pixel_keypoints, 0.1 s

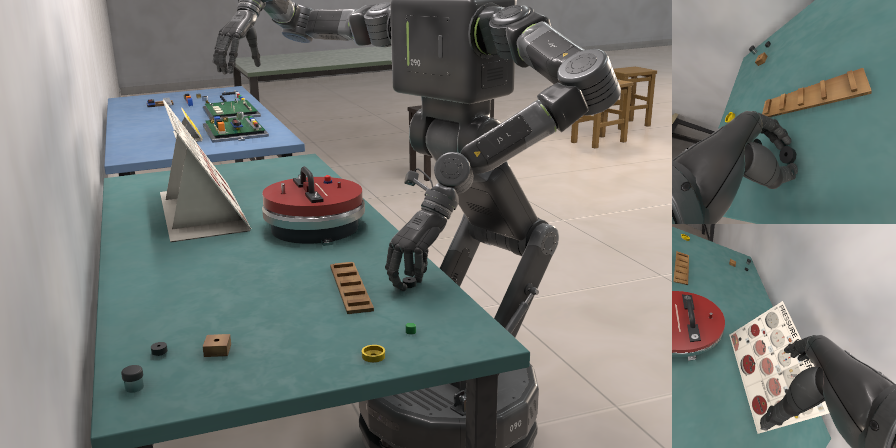R -239 -409 1906, 5 94 34, -54 31 -78, 96, tips 15 -12 123, 21 106 124, 4 106 125, -13 107 122, -28 104 102. L 142 107 1432, 5 94 34, 80 -24 55, 30, tips 15 -24 124, 24 -69 126, 6 -70 125, -10 -40 66, -21 -39 60. Base. Camera 609, -5 -94 -34

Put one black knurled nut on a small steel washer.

R403191500t500500500i500500500m500500500r500500500l500500500 L571494500579577499563585502t500497500i500505500m500505500r500499499l500500500 B500500500
